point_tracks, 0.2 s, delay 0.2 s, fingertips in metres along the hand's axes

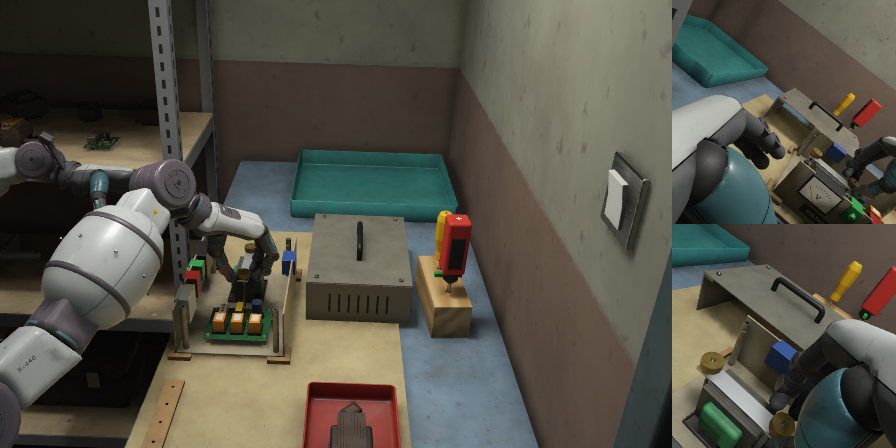R -175 87 1257, 2 82 58, 96 -18 23, 26, tips 22 34 153, 34 80 155, 9 81 154. L -413 -21 1369, 54 70 -47, -80 25 -55, 105, tips 21 5 153, 30 -121 155, 6 -121 154. Base. Camera 1549, 3 -89 -45
0: (236.0, 217.0, 1.188)
1: (230.2, 271.6, 1.252)
2: (254.5, 266.8, 1.262)
3 thumb: (0.022, 0.034, 0.153)
4 index: (0.034, 0.080, 0.155)
5 middle: (0.009, 0.081, 0.154)
10: (112.0, 174.2, 1.425)
11: (104.4, 220.4, 1.335)
12: (163.1, 205.5, 1.404)
13 thumb: (0.021, 0.005, 0.153)
14 index: (0.030, -0.121, 0.155)
15 middle: (0.006, -0.121, 0.154)
base: (0.000, 0.000, 0.000)

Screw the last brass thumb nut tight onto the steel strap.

0: (235.9, 217.1, 1.188)
1: (233.7, 271.0, 1.254)
2: (251.0, 267.6, 1.261)
3 thumb: (0.022, 0.040, 0.153)
4 index: (0.034, 0.071, 0.155)
5 middle: (0.009, 0.074, 0.154)
10: (112.1, 174.3, 1.425)
11: (104.5, 220.5, 1.335)
12: (163.2, 205.6, 1.404)
